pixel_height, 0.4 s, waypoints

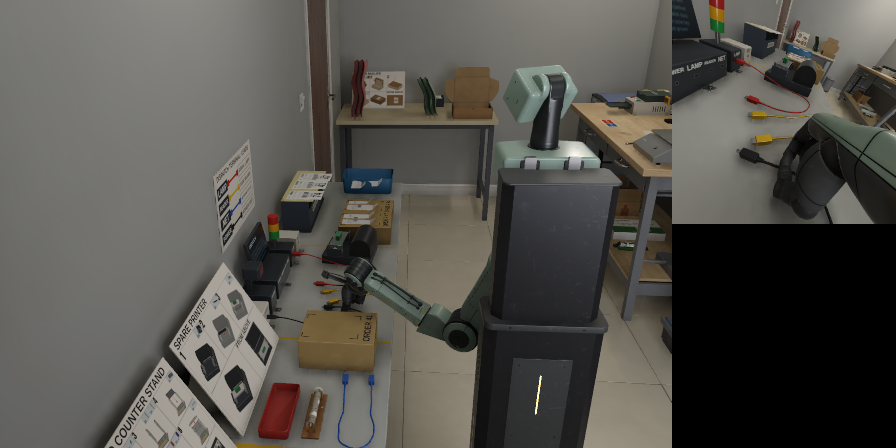R 0 1051 1682, -26 96 8, 29 0 96, 0, tips 23 47 128, 26 61 131, 8 54 76, -14 51 68. Base. Camera 1059, -1 40 92, 100 3 0

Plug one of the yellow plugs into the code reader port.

R351315007500473500500t502514492i503486490m500500499r500501499
